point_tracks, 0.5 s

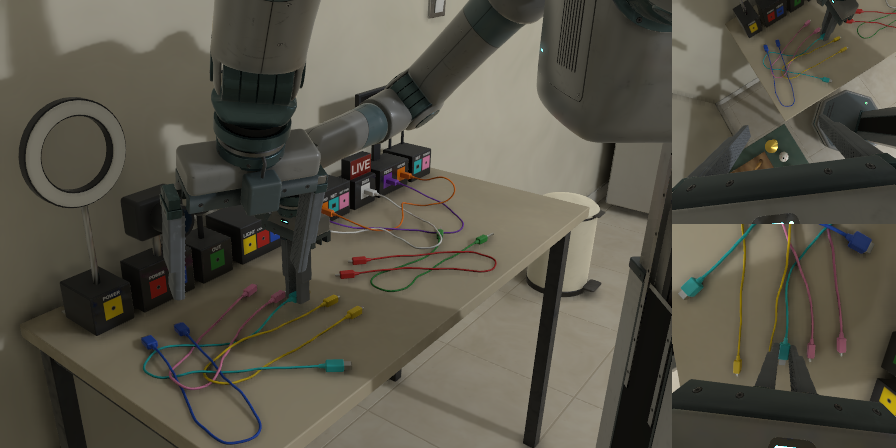R -70 126 1254, 1 91 41, -73 -28 63, 18. L -105 51 748, -15 73 67, 90 -18 40, 128. Base. Camera 1425, 0 -91 -41
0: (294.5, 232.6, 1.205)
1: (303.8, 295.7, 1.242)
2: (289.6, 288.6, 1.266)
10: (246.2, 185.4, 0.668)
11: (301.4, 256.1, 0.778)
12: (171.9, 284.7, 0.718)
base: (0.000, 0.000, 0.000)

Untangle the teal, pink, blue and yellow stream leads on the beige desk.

0: (290.7, 241.7, 1.225)
1: (303.2, 304.6, 1.258)
2: (282.5, 295.3, 1.289)
10: (246.5, 185.4, 0.668)
11: (301.6, 256.1, 0.778)
12: (172.1, 284.7, 0.718)
